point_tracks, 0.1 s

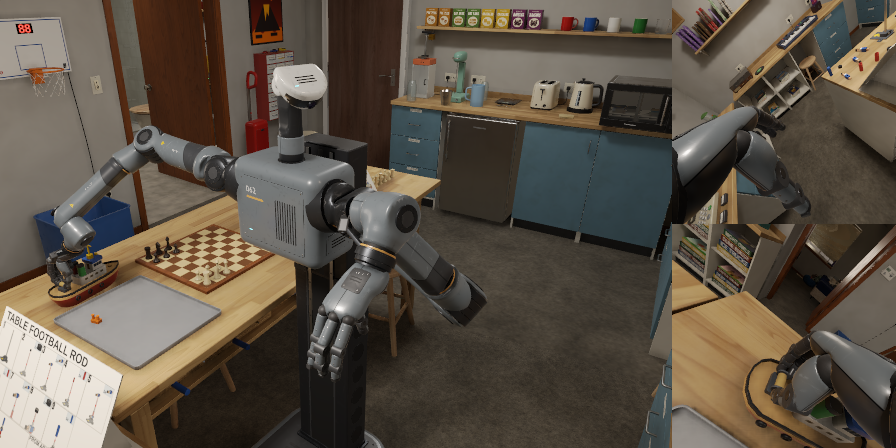R -870 187 1616, -4 92 40, -87 -22 43, 23, tips 16 27 123, 25 66 125, 6 67 124, -14 43 56. L 9 193 808, 0 91 42, 62 -33 72, 96, tips 17 13 122, 29 -106 123, 6 -107 125, -18 -107 121. Base. Camera 914, 0 -91 -42
0: (55.3, 247.7, 1.568)
1: (66.5, 283.4, 1.607)
2: (57.8, 279.7, 1.625)
3: (0.016, 0.027, 0.123)
4: (0.025, 0.066, 0.125)
5: (0.006, 0.067, 0.124)
6: (-0.014, 0.043, 0.056)
10: (341.4, 279.0, 0.758)
11: (361.8, 326.8, 0.849)
12: (317.4, 363.1, 0.766)
13: (0.017, 0.013, 0.122)
14: (0.029, -0.106, 0.123)
15: (0.006, -0.107, 0.125)
16: (-0.018, -0.107, 0.121)
base: (0.000, 0.000, 0.000)

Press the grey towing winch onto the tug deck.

0: (55.9, 251.5, 1.573)
1: (66.0, 286.2, 1.615)
2: (60.2, 283.8, 1.628)
3: (0.022, 0.064, 0.106)
4: (0.023, 0.043, 0.116)
5: (0.006, 0.050, 0.117)
6: (-0.013, 0.043, 0.057)
10: (339.3, 278.5, 0.758)
11: (360.1, 326.3, 0.849)
12: (315.6, 362.6, 0.766)
